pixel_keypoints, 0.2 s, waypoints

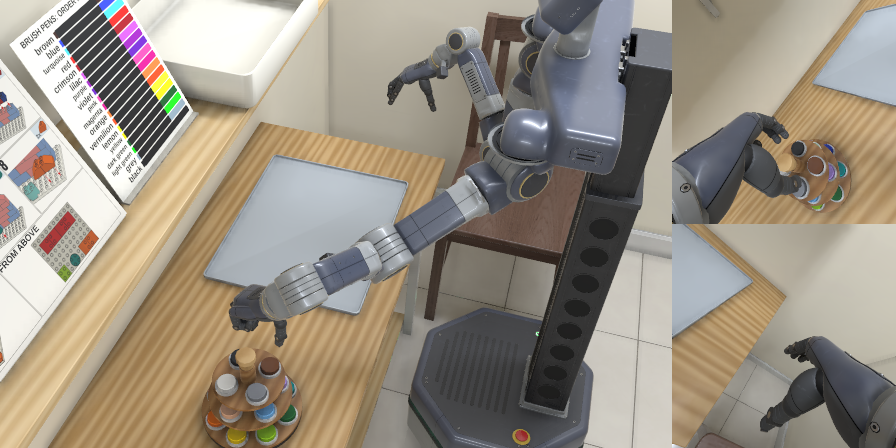R 207 -327 2115, 0 72 70, -95 -22 22, 96, tips 15 -12 123, 21 106 124, 4 106 125, -13 107 122, -28 104 102. L -131 190 1408, 0 72 69, 76 45 -46, 60, tips 15 -9 124, 24 -84 125, 6 -84 125, -10 -40 66, -21 -39 59. Base. Camera 1357, 0 -72 -70

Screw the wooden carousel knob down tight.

R578263500595325500554314500 L428585498449669498414634498t500500500i499500500m500500500r500500499l500500500 B500500500
